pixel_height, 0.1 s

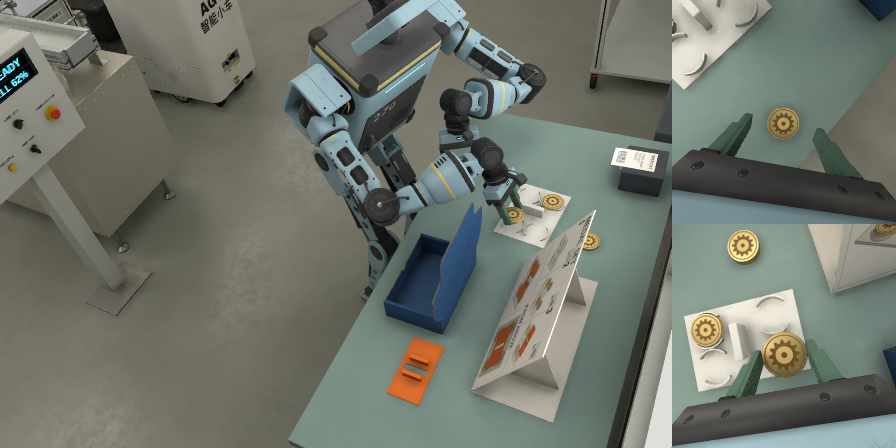R 277 1358 1222, 31 92 -23, -56 -2 -83, 59. L 160 1347 1416, 1 95 -33, -100 1 -1, 85. Base. Camera 1423, -12 73 67, 99 16 0

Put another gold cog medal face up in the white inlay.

R512213049501499499490 L460171059501500501494 B500500500
